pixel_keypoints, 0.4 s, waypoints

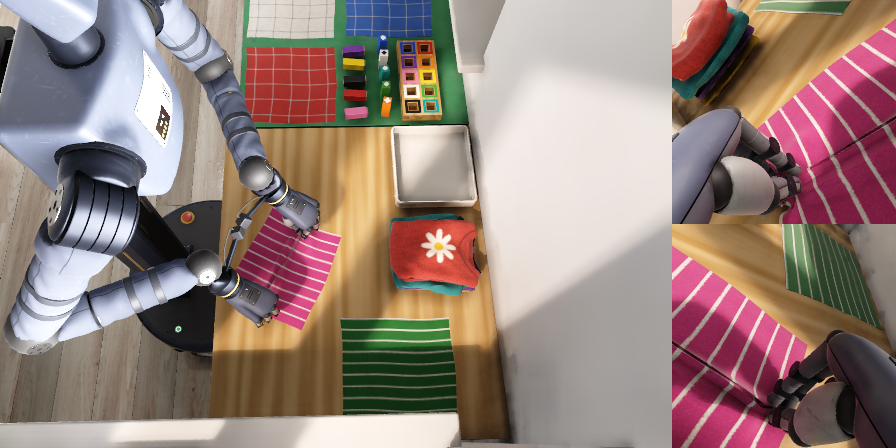R -162 186 1227, 0 37 93, 91 38 -15, 0, tips 13 38 125, 20 51 126, 5 52 125, -12 47 122, -28 49 109. L -83 19 1295, -1 38 93, -91 -38 15, 0, tips 17 -43 125, 22 -55 127, 2 -47 124, -12 -47 122, -28 -49 110. Base. Camera 1985, 1 -37 -93

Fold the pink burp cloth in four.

R421594478424612480432617480t506535482i499481491m500490494r500500500 L462473481461501482469505482t503467483i496525489m502508496r500500500l500500500 B500500500
